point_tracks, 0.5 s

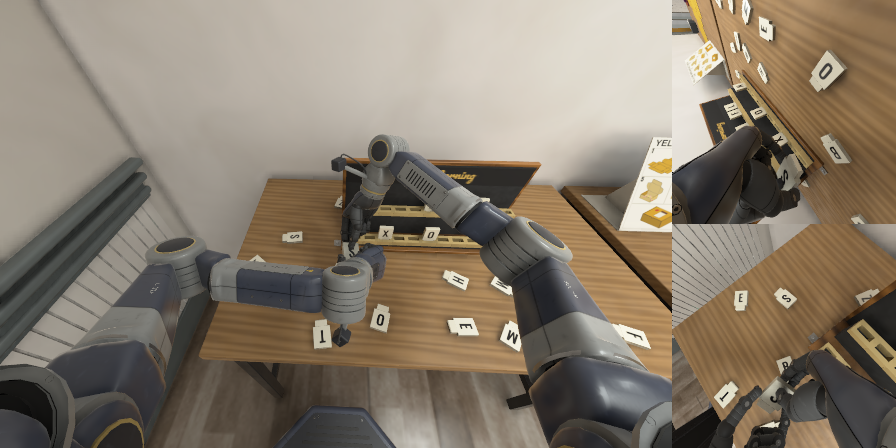R 41 54 598, -7 100 -5, -38 2 93, 4, tips 18 50 120, 21 69 126, 3 69 125, -10 40 66, -21 39 60. L 42 85 588, -35 -20 92, -92 -8 -37, 28, tips 14 -18 124, 14 -76 126, 7 -44 64, -10 -43 56, -22 -42 51. Base. Camera 1418, 0 -69 -72
0: (354.5, 196.8, 0.604)
1: (353.6, 244.9, 0.587)
2: (349.4, 244.3, 0.609)
3: (0.018, 0.050, 0.120)
4: (0.021, 0.069, 0.126)
5: (0.003, 0.069, 0.125)
6: (-0.010, 0.040, 0.066)
7: (-0.021, 0.039, 0.060)
10: (377.3, 277.6, 0.478)
11: (343.2, 257.4, 0.579)
12: (360.8, 258.0, 0.597)
13: (0.014, -0.018, 0.124)
14: (0.014, -0.076, 0.126)
15: (0.007, -0.044, 0.064)
16: (-0.010, -0.043, 0.056)
17: (-0.022, -0.042, 0.051)
base: (0.000, 0.000, 0.000)

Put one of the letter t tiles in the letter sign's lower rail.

0: (354.4, 187.6, 0.606)
1: (352.6, 235.5, 0.598)
2: (349.3, 234.8, 0.617)
3: (0.018, 0.068, 0.110)
4: (0.021, 0.056, 0.122)
5: (0.004, 0.061, 0.123)
7: (-0.021, 0.040, 0.059)
10: (381.1, 279.7, 0.452)
11: (343.0, 259.2, 0.552)
12: (365.3, 259.8, 0.573)
13: (0.015, -0.010, 0.124)
14: (0.015, -0.084, 0.126)
15: (0.007, -0.043, 0.073)
16: (-0.010, -0.041, 0.064)
17: (-0.021, -0.040, 0.057)
